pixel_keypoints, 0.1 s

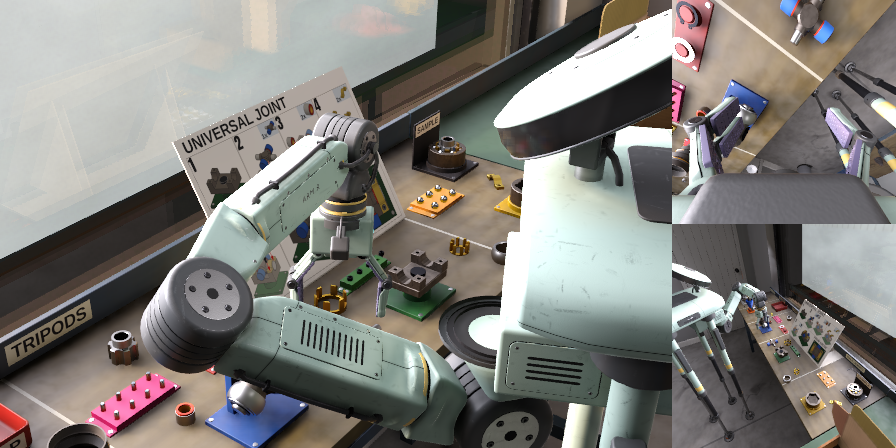R 5 118 1299, -3 92 40, 100 5 -3, 104. Base. Camera 876, 0 -87 -49

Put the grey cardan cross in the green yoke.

R517500533472602539554621525 B500500500
